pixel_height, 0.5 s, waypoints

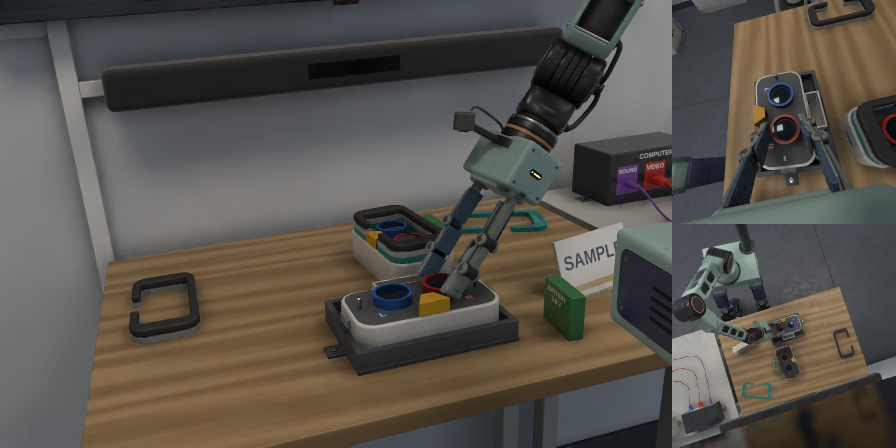R 112 332 723, -57 79 -22, -36 -1 93, 47. Camera 409, -2 34 94, 100 7 0

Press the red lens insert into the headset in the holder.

R444271076500500499515
